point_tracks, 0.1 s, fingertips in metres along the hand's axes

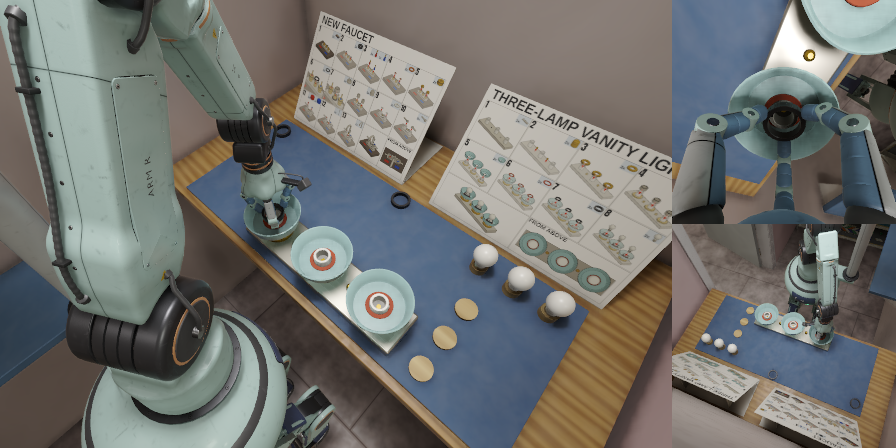R -143 -30 795, 4 57 82, -72 58 -37, 44, tips 0 -29 146, 26 15 146, -26 15 146. Base. Camera 743, -4 -57 -82
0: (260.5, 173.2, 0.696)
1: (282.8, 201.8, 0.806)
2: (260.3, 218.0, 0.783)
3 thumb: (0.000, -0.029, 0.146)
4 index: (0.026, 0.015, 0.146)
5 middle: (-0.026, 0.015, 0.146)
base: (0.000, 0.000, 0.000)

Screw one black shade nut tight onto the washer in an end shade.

0: (261.5, 176.0, 0.703)
1: (281.1, 205.7, 0.810)
2: (263.9, 218.1, 0.792)
3 thumb: (0.000, -0.022, 0.143)
4 index: (0.016, 0.010, 0.143)
5 middle: (-0.016, 0.008, 0.142)
